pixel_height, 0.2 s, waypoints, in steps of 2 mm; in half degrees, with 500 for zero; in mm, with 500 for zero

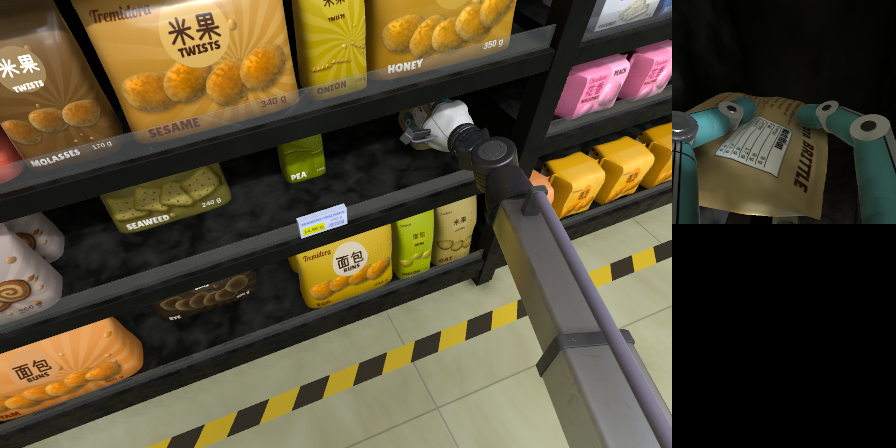R 139 503 758, -36 11 93, 54 -79 30, 40, tips 0 -34 146, 18 10 145, -24 16 146. Camera 1004, -4 75 66, 100 6 0

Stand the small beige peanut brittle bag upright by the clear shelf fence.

R419102251500505500485t500505499i498500500m505495498
